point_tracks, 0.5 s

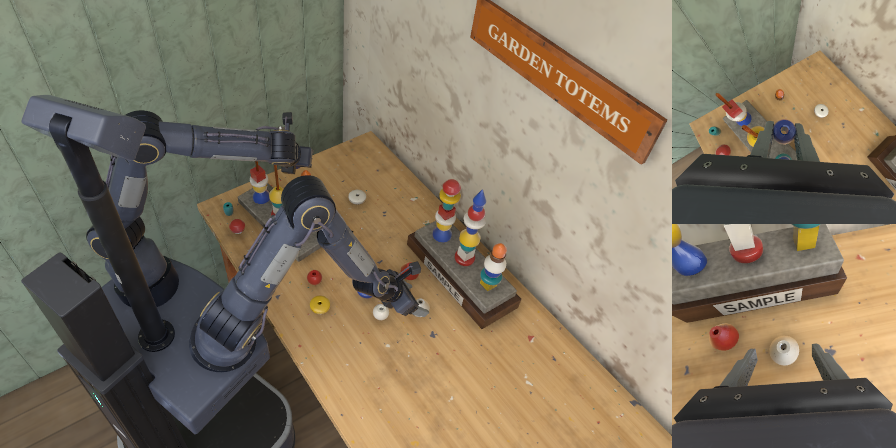R 210 201 1623, 57 30 77, 43 69 -58, 78. L -108 -170 1656, 9 4 100, 99 10 -10, 28. Base. Camera 1428, 0 -65 -76
0: (391.8, 289.1, 1.531)
1: (405.2, 284.8, 1.652)
2: (423.9, 313.2, 1.594)
10: (287.4, 153.3, 1.536)
11: (303.8, 160.8, 1.653)
12: (286.1, 159.2, 1.658)
base: (0.000, 0.000, 0.000)

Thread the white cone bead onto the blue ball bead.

0: (391.7, 289.0, 1.531)
1: (405.2, 284.7, 1.651)
2: (423.8, 313.1, 1.594)
10: (262.7, 140.0, 1.520)
11: (276.5, 148.0, 1.638)
12: (269.1, 147.1, 1.641)
